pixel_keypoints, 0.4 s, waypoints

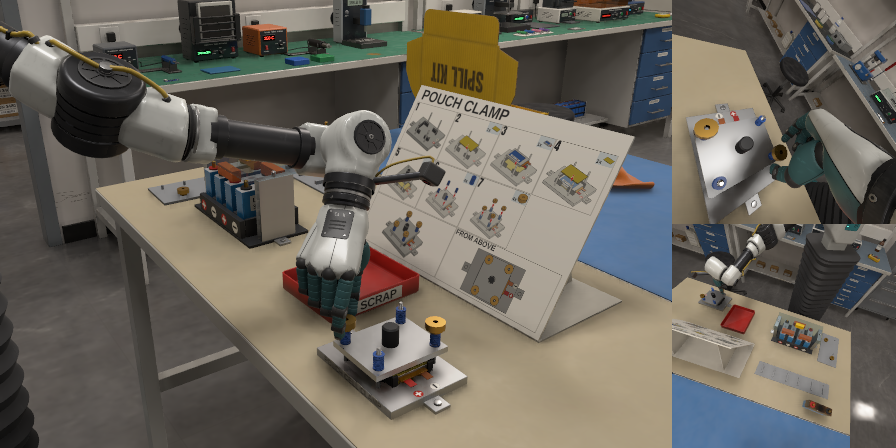R 12 117 838, 1 92 40, -29 38 -88, 24, tips 15 20 124, 15 74 125, 6 44 75, -10 40 66, -22 40 59. Base. Camera 514, -1 -92 -40

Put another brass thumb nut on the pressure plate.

R506433526509553527506579522t500500500i500500500m500500500r500500500l501499501 B500500500
